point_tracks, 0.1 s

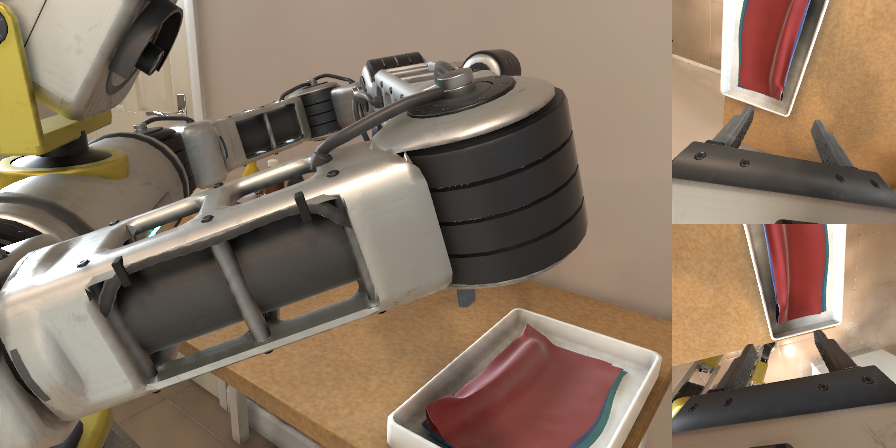R 94 69 568, 17 96 20, 77 0 -64, 80. L 233 10 734, 17 96 20, -77 0 64, 80. Base. Camera 426, 0 -94 -33
0: (408.6, 176.5, 0.543)
1: (385.1, 285.3, 0.599)
2: (469.3, 292.4, 0.536)
10: (496.8, 142.6, 0.709)
11: (472.1, 230.1, 0.766)
12: (543.9, 230.8, 0.701)
base: (0.000, 0.000, 0.000)

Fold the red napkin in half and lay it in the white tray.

done
